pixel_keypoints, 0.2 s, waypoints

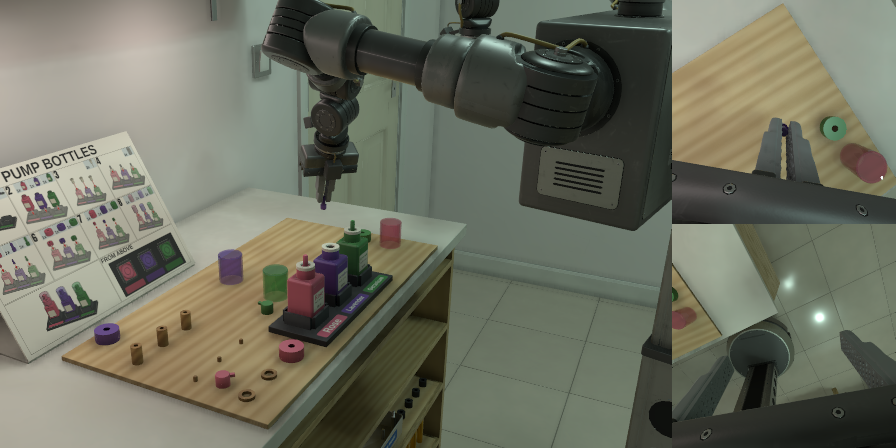R 307 -292 1596, 0 93 36, 63 -27 72, 110. L -26 -60 1467, -12 73 67, 96 -10 27, 7. Base. Camera 595, 0 -93 -36

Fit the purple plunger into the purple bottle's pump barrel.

R636228500618315500646303500 L492381448493453450483454452 B500500500
